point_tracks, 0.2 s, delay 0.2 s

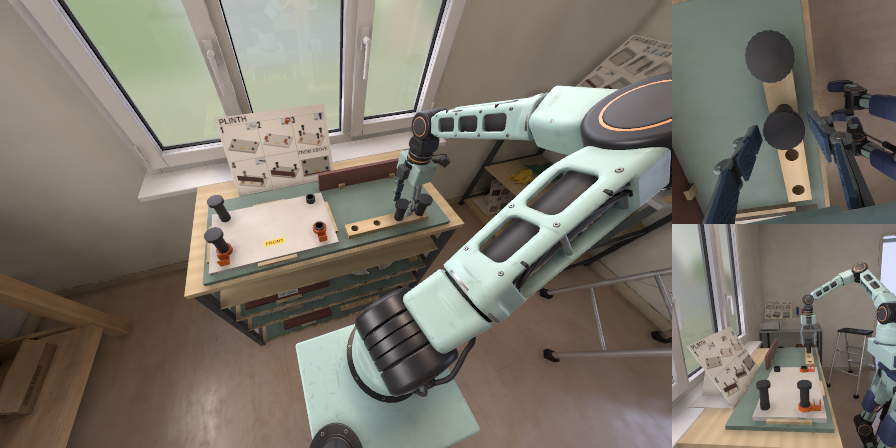R 229 -71 764, 0 61 79, 37 73 -57, 66. Base. Head -17 52. Camera 675, 0 -62 -79
0: (411.7, 174.7, 0.669)
1: (395.6, 194.0, 0.788)
2: (409.2, 211.1, 0.739)
base: (0.000, 0.000, 0.000)
head: (-0.304, 0.906)

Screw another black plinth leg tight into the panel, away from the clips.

0: (411.6, 174.5, 0.669)
1: (397.4, 196.2, 0.780)
2: (406.9, 208.2, 0.746)
